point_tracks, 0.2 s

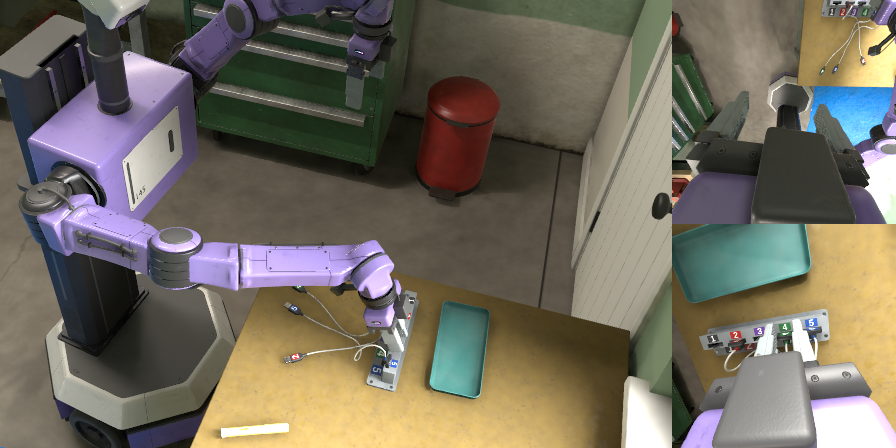R 118 222 1629, 30 71 64, -27 70 -66, 25. L 55 -259 1580, -6 68 73, -43 65 -63, 94. Camera 1407, 6 -68 -73
0: (379.6, 297.2, 1.552)
1: (398.7, 328.7, 1.643)
2: (393.7, 347.1, 1.614)
10: (370.1, 31.0, 1.492)
11: (351.9, 102.0, 1.544)
12: (376.5, 68.8, 1.616)

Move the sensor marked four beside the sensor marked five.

0: (379.3, 299.7, 1.558)
1: (397.0, 336.0, 1.641)
2: (394.7, 344.2, 1.627)
10: (370.0, 30.9, 1.492)
11: (351.7, 101.8, 1.544)
12: (376.4, 68.7, 1.616)
